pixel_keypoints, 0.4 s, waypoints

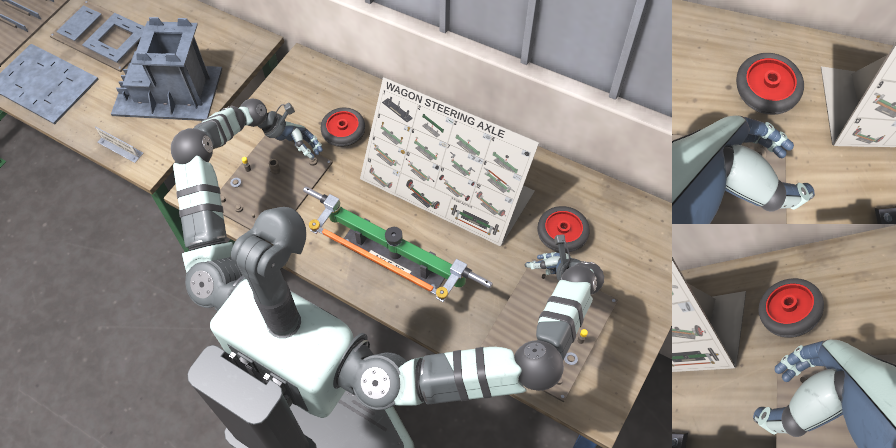R 468 90 1817, -70 3 71, 70 -17 69, 41, tips 13 13 104, 20 66 105, 6 67 105, -8 34 55. L -58 -189 2050, 65 76 9, -29 36 -89, 41, tips 12 -13 105, 20 -66 106, 5 -66 106, -8 -34 55. Base. Camera 1743, -11 -50 -86

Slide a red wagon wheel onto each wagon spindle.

R747509507703542515718522512t500500500i500501500m500500500r500500500 L469312495484379516494362510t500500500i500500500m500501500r500500500 B500500500
